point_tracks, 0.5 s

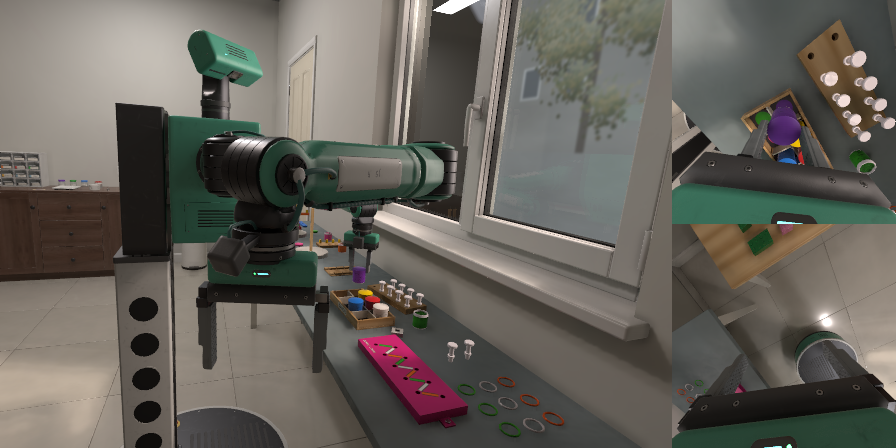R -82 151 422, -5 98 18, -100 -5 -3, 110. L 80 148 1263, -5 98 18, 94 11 -33, 46. Base. Camera 494, 6 -98 -19
0: (264.5, 253.6, 0.400)
1: (320.3, 358.1, 0.424)
2: (205.0, 354.1, 0.421)
10: (360.9, 232.2, 1.241)
11: (368.1, 268.3, 1.253)
12: (349.3, 265.4, 1.274)
base: (0.000, 0.000, 0.000)

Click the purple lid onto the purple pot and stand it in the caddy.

0: (264.4, 253.6, 0.400)
1: (320.3, 358.0, 0.424)
2: (205.0, 354.1, 0.421)
10: (360.3, 238.0, 1.244)
11: (365.6, 273.9, 1.254)
12: (350.9, 271.1, 1.277)
